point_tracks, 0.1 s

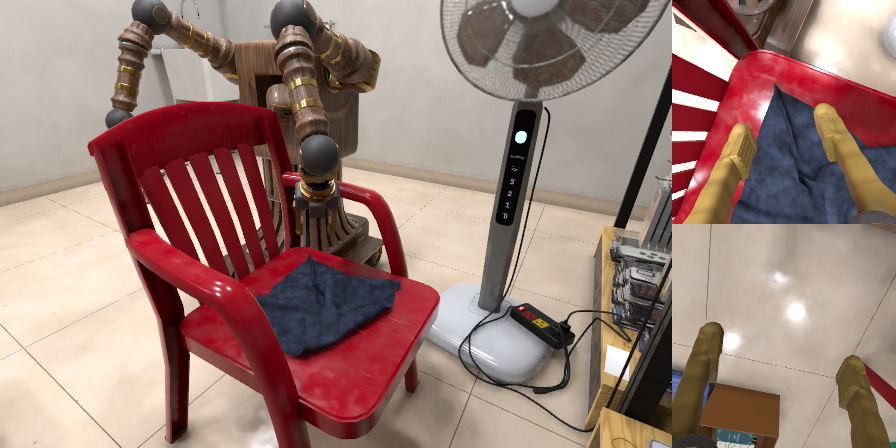R -577 -84 1066, 0 91 42, 83 23 -50, 100. L -45 6 810, -7 61 79, 100 0 9, 54. Camera 826, 0 -91 -42
0: (128.2, 154.1, 1.015)
1: (127.0, 190.6, 1.096)
2: (149.9, 198.6, 1.035)
10: (316.4, 188.8, 0.716)
11: (331.2, 225.7, 0.814)
12: (298.1, 225.6, 0.807)

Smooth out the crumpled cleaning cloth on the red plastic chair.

0: (128.3, 154.1, 1.015)
1: (127.0, 190.6, 1.096)
2: (149.9, 198.6, 1.035)
10: (323.7, 158.5, 0.670)
11: (343.9, 208.9, 0.750)
12: (305.9, 207.3, 0.754)
